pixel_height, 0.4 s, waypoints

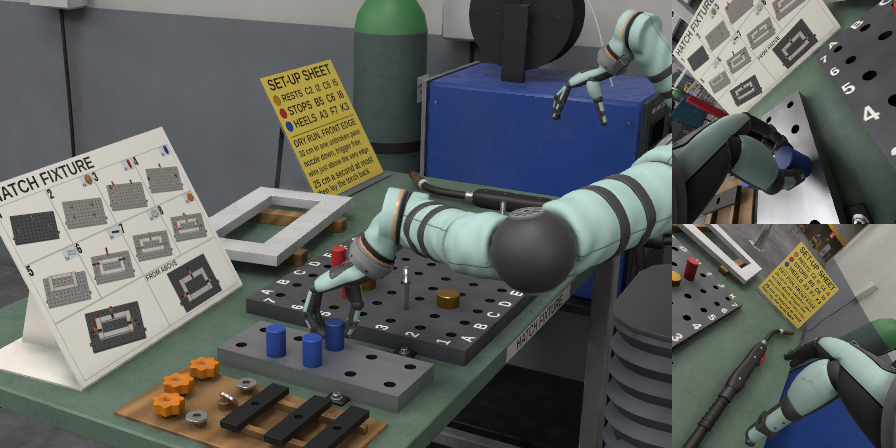R 486 434 1976, 0 100 0, -82 0 57, 81, tips 13 -10 103, 18 89 104, 3 90 105. L -1 595 1314, 0 100 1, 98 0 -18, 21, tips 13 -22 104, 18 -56 105, 4 -55 105. Base. Camera 623, 0 32 95, 100 0 0

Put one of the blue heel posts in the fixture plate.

R579117189t500500500 L334327031500500500485t502480493i499513496m500505498 B500500500
